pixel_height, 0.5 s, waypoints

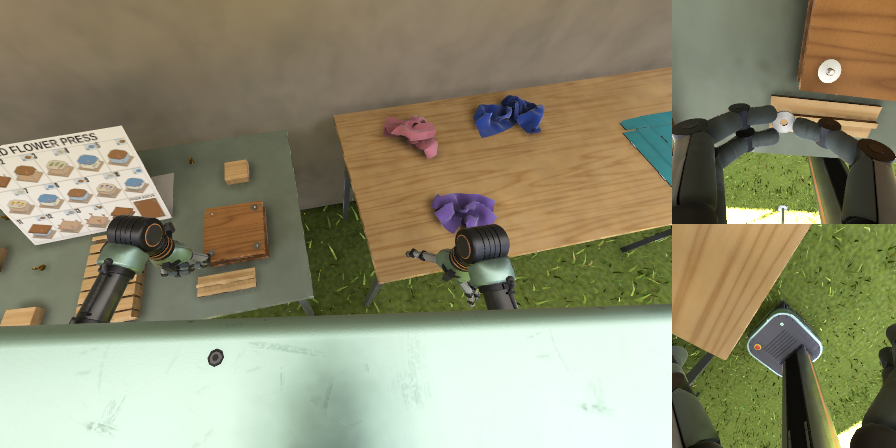R 277 708 195, 1 100 0, 77 -1 -64, 126, tips 0 -98 130, 12 96 133, -12 96 132. L -396 722 225, 0 100 0, 97 0 24, 12, tips 0 16 130, 12 -14 131, -12 -11 130. Base. Camera 803, 0 89 45, 100 0 0

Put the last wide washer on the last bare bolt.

R438276095500500500500i500501499m500501499 L202226101499486500488t500494496i500505498m500504498 B500500500
